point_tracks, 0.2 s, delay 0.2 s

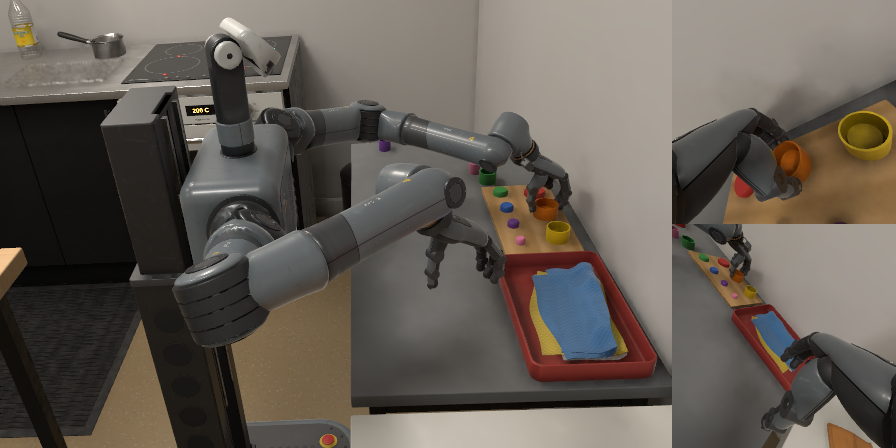R 207 83 1105, 6 86 51, 95 -21 25, 79, tips 16 -1 124, 28 95 125, 6 95 124, -17 95 121. L 498 -47 1552, 6 86 51, -97 17 -17, 48, tips 16 -12 123, 26 -77 125, 6 -75 124, -14 -43 57. Base. Camera 829, -7 -86 -51
0: (461.1, 210.8, 1.044)
1: (431.0, 279.4, 1.093)
2: (484.3, 265.9, 1.118)
3: (0.016, -0.001, 0.124)
4: (0.028, 0.095, 0.125)
5: (0.006, 0.095, 0.124)
6: (-0.017, 0.095, 0.121)
10: (551.3, 157.1, 1.491)
11: (532.6, 205.6, 1.547)
12: (558.9, 201.0, 1.558)
13: (0.016, -0.012, 0.123)
14: (0.026, -0.077, 0.125)
15: (0.006, -0.075, 0.124)
16: (-0.014, -0.043, 0.057)
base: (0.000, 0.000, 0.000)

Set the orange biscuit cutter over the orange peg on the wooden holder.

3: (0.016, 0.000, 0.124)
10: (551.1, 157.7, 1.493)
11: (535.4, 205.7, 1.549)
12: (555.9, 202.1, 1.558)
13: (0.017, -0.023, 0.123)
14: (0.026, -0.071, 0.124)
15: (0.006, -0.069, 0.123)
16: (-0.013, -0.043, 0.056)
